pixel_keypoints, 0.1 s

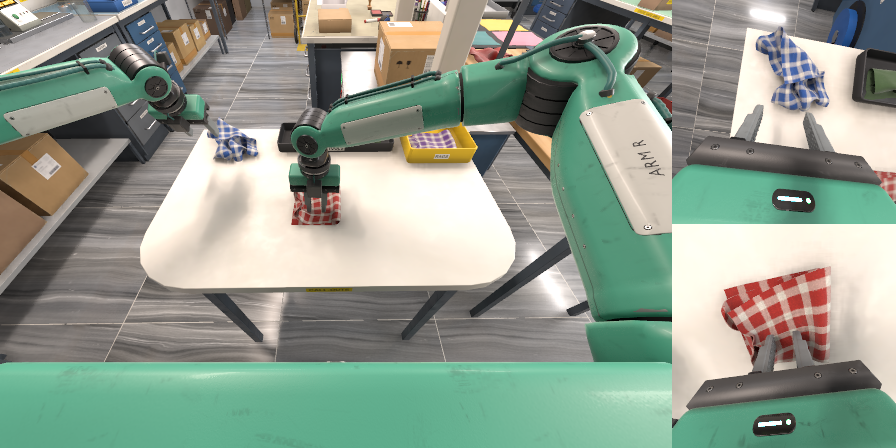R -50 -44 632, -3 62 79, 100 2 2, 26. L -358 -249 658, -1 13 99, 100 1 1, 60. Base. Head 0 52. Camera 489, 0 -61 -79

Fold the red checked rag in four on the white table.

R477419503469474502490474502 L337319501 B500500500
